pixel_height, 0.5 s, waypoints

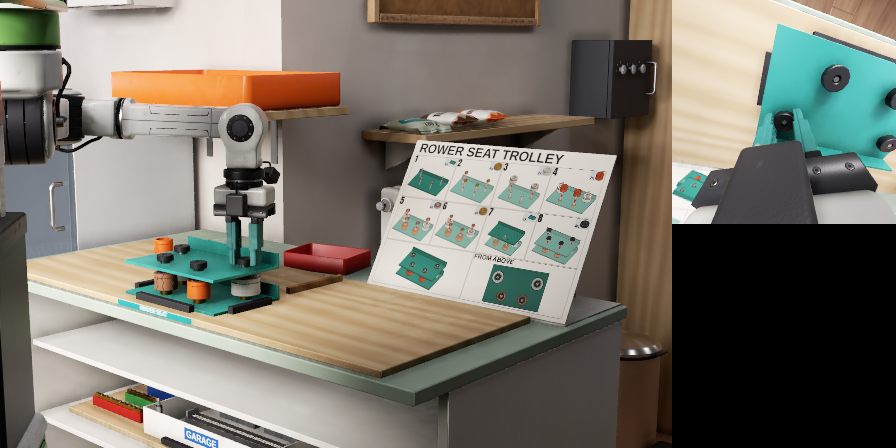R -156 359 1710, 0 100 0, -96 0 28, 27. Base. Camera 449, 0 17 98, 100 0 0

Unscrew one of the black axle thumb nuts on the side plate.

R244256090500368500488 B500500500
